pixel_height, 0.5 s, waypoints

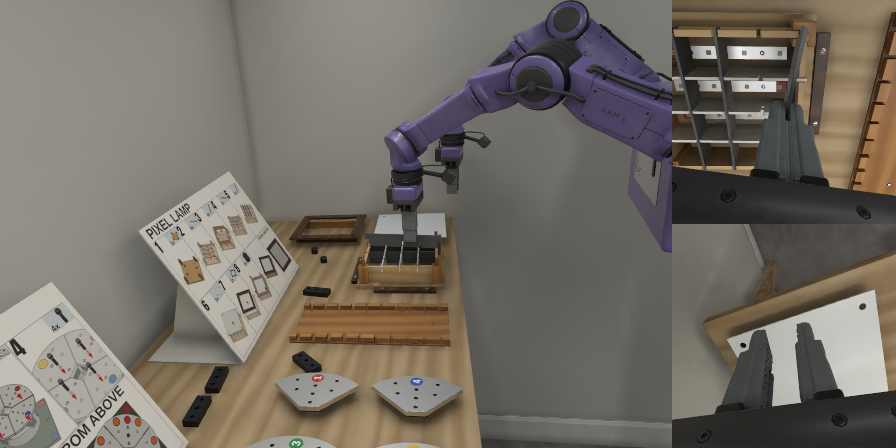R 296 401 1382, 0 100 0, -33 0 -94, 23. L 133 413 1067, 1 100 -1, -34 0 -94, 2. Base. Camera 531, -3 33 94, 100 8 0

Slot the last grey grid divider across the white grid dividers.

R452187131 L407245084501480501498 B500500500
